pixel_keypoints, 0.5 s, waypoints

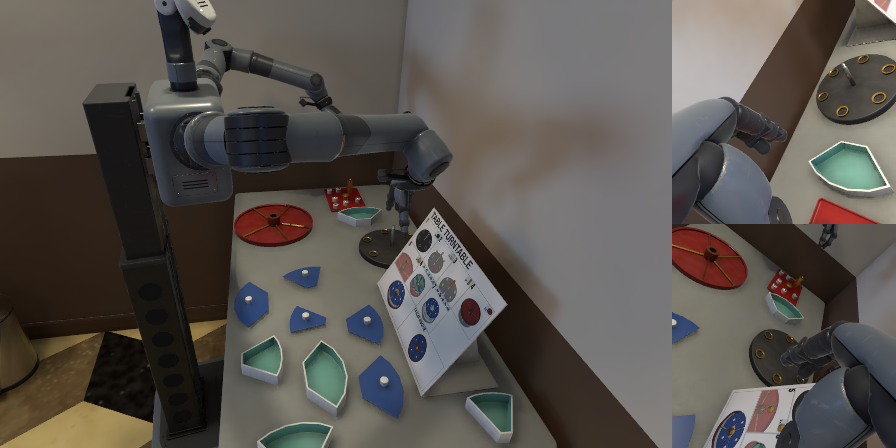R 149 -16 1003, -2 87 50, -9 -50 86, 96, tips 17 -13 122, 29 106 123, 6 107 125, -18 107 121. L 1 -311 1620, -1 87 49, -88 -24 41, 96, tips 17 13 122, 29 -106 123, 6 -107 125, -13 -40 67. Base. Camera 841, 2 -86 -51

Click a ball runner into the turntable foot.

R565449527i500500500r500500500 L500351516t500500500r500500500 B500500500
